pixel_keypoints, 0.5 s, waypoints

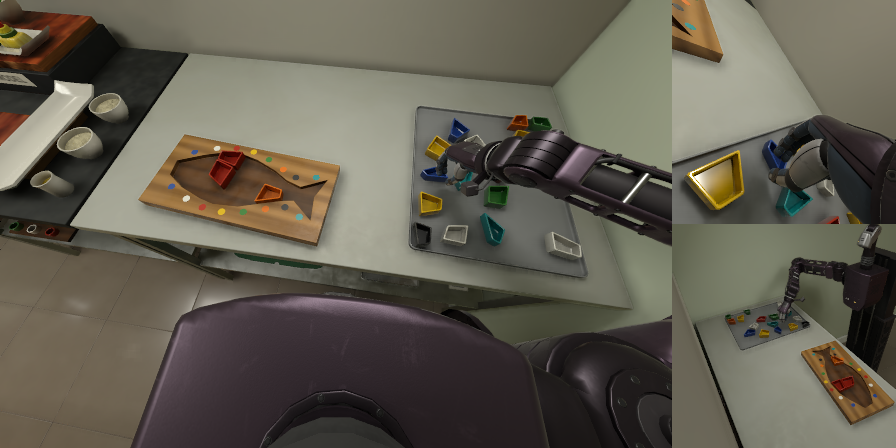R 253 -110 516, 6 35 94, -32 -88 35, 15, tips 12 25 105, 20 53 105, 6 53 106, -8 34 56, -18 33 50. Base. Camera 503, 0 -41 -91

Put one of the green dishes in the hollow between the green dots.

R707382555667442542662424542t500500499m500500500r500500499l500500500 B500500500
